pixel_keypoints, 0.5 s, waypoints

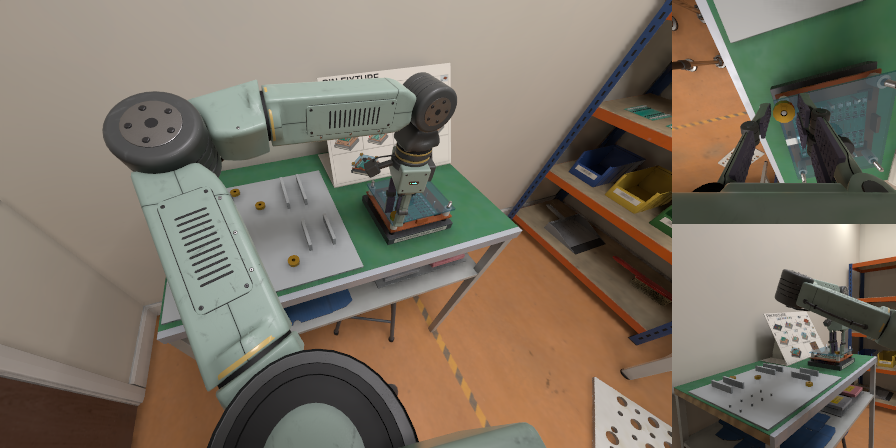R 139 -26 572, 0 66 75, -5 -75 66, 34. Base. Camera 503, 0 -67 -74

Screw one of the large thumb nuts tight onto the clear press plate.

R571417501557490509562474492
